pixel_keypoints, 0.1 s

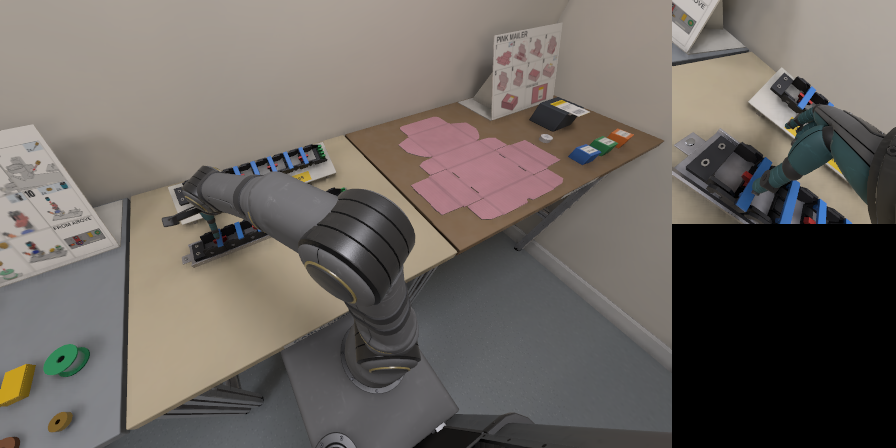R -311 -7 599, -16 66 73, -47 -70 53, 57, tips 12 -8 104, 13 86 105, 5 37 62. Base. Head -27 52. Camera 1374, 0 -62 -78

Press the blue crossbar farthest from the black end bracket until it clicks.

R368414427384495435377458444t500497499i500502499m500500500 B500500500
